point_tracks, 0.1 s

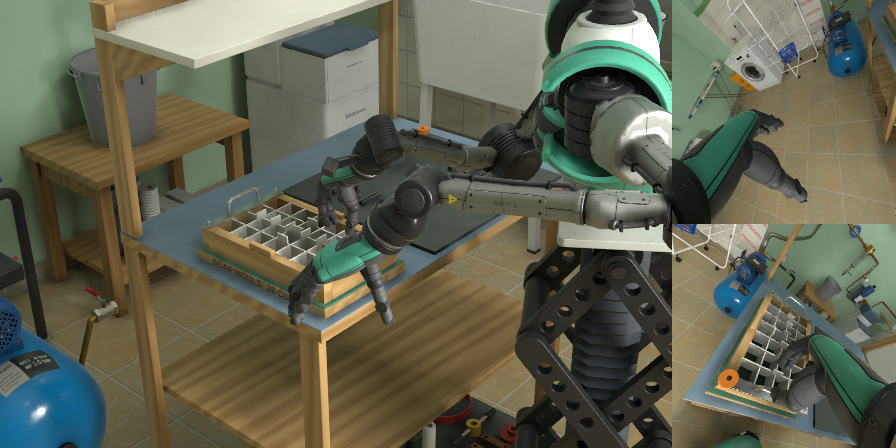R 7 -1 1901, 3 88 47, -64 -35 69, 35, tips 15 22 124, 24 72 125, 7 72 125, -10 40 66, -21 39 59. L 11 118 1416, 3 88 47, 98 8 -21, 96, tips 15 12 123, 21 -106 124, 4 -106 125, -13 -107 122, -28 -104 102. Base. Camera 1833, -3 -88 -47
0: (336.7, 161.8, 1.844)
1: (348.8, 227.9, 1.882)
2: (329.2, 217.3, 1.920)
3: (0.015, 0.022, 0.124)
4: (0.024, 0.072, 0.125)
5: (0.007, 0.072, 0.125)
6: (-0.010, 0.040, 0.066)
7: (-0.021, 0.039, 0.059)
10: (341.0, 232.1, 1.359)
11: (386.0, 315.3, 1.404)
12: (301.1, 306.9, 1.428)
13: (0.015, 0.012, 0.123)
14: (0.021, -0.106, 0.124)
15: (0.004, -0.106, 0.125)
16: (-0.013, -0.107, 0.122)
17: (-0.028, -0.104, 0.102)
base: (0.000, 0.000, 0.000)

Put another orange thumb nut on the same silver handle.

0: (336.9, 161.8, 1.844)
1: (349.0, 228.0, 1.881)
2: (329.3, 217.3, 1.919)
3: (0.014, 0.021, 0.124)
4: (0.024, 0.071, 0.125)
7: (-0.022, 0.039, 0.059)
10: (341.3, 232.2, 1.359)
11: (386.2, 315.4, 1.403)
12: (301.4, 307.0, 1.427)
base: (-0.011, -0.042, 0.000)
